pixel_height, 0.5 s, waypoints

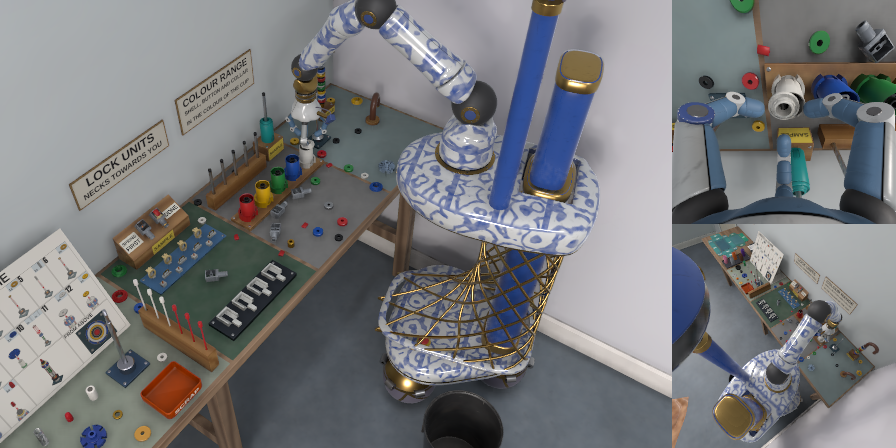R -89 1273 1585, 0 100 0, -91 0 -42, 47, tips 0 -32 133, 27 16 132, -27 16 133. Base. Camera 1376, 0 72 69, 100 0 0

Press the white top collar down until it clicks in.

R307140095500500500499t500500500i500500500m500500500 B500500500
